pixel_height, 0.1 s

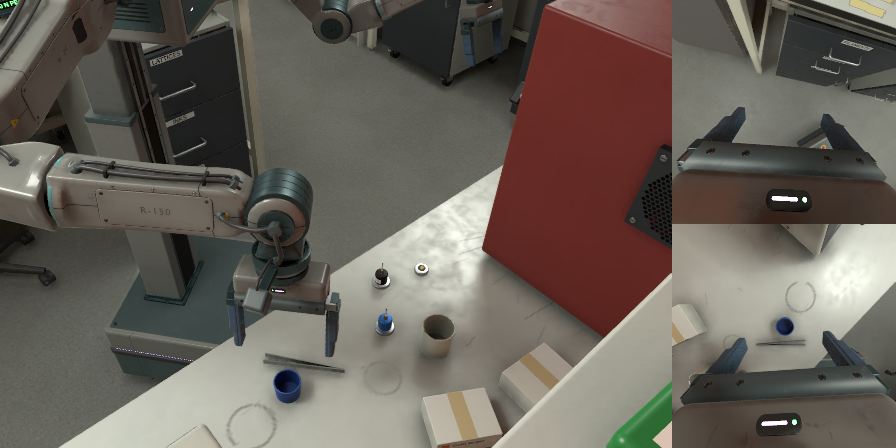R -66 647 441, -2 99 -17, -99 0 14, 110. L 358 687 1281, 20 93 -32, -69 -10 -72, 110. Camera 773, 0 70 71, 100 0 0

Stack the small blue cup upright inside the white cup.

R284344115499500500460 L484053085500500500500
